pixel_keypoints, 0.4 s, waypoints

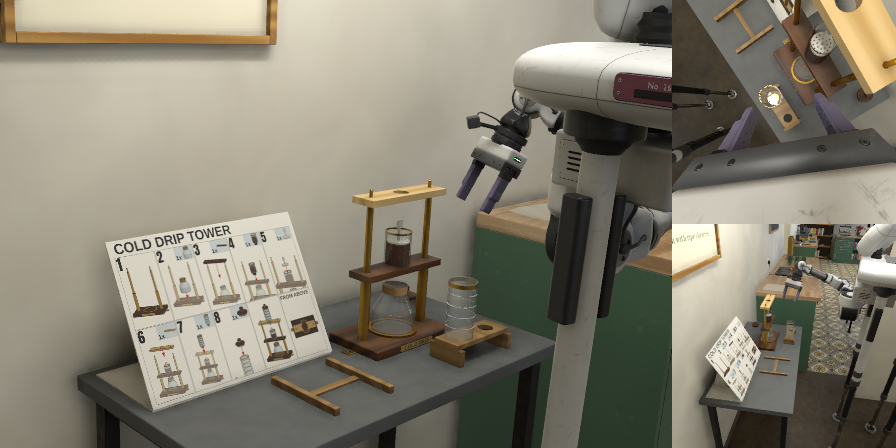R 277 -48 1717, -47 88 11, -39 -32 86, 80. Base. Camera 679, 5 -97 -24

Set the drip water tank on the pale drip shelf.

R704503498665573494651549500 B500500500
